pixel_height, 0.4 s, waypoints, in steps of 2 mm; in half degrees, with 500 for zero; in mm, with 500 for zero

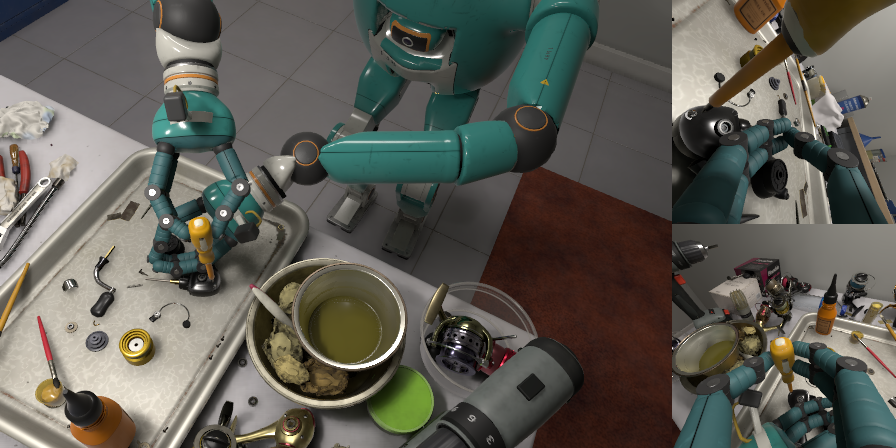R -107 474 325, 13 53 -84, -99 7 -10, 16, tips 0 -18 145, 12 15 145, -12 16 145. L -175 593 351, -79 35 -51, -54 -80 27, 0, tips 0 7 145, 12 -1 145, -12 -2 146. Camera 1375, 8 81 58, 100 -9 0

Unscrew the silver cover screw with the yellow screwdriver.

R198226451500535499485t500523489i500480491m500484494 L161261389500500501500t500499499i500499500m500501500
